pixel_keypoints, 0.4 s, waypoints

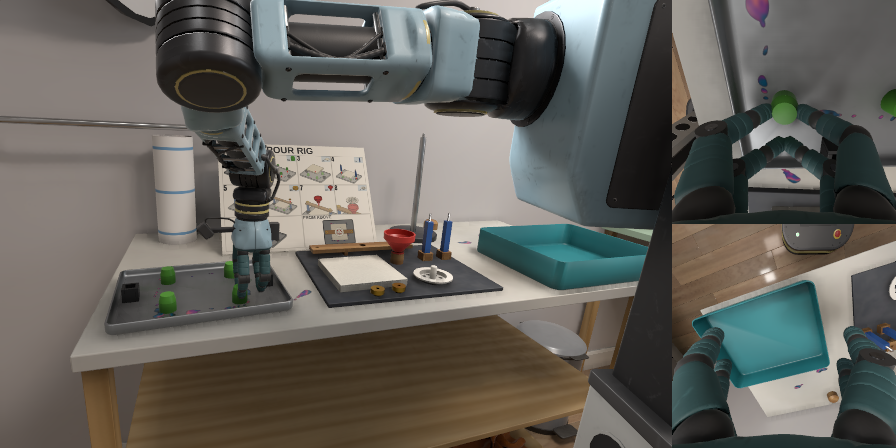R 573 -141 838, -6 96 26, -100 -5 -4, 112, tips 19 -66 131, 19 66 131, -19 66 131, -19 -66 131. L -159 117 709, -8 96 26, -36 -27 89, 18, tips 18 17 129, 19 -17 129, -19 -4 126, -19 5 127. Base. Camera 338, 6 -96 -26

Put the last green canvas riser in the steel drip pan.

R770317502785405502727400502 L414502501413588504416603497t500502500i500498500m500498500r500502500 B500500500
